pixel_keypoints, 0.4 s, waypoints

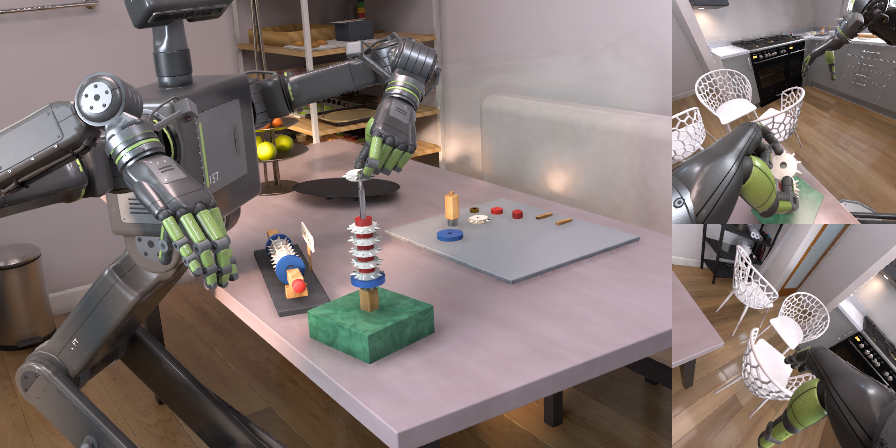R -172 49 1012, 8 95 31, 76 14 -64, 96, tips 15 -12 123, 21 106 124, 4 106 125, -13 107 122, -28 104 102. L 35 -74 1314, -46 86 23, -9 -30 95, 20, tips 16 -22 107, 17 -70 108, 7 -45 64, -10 -42 58, -22 -41 52. Base. Camera 604, -8 -95 -30

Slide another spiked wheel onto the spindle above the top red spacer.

R347417500 L557349505521445499522451510t500498499i501506499m500500500r500500500l500500500 B500500500
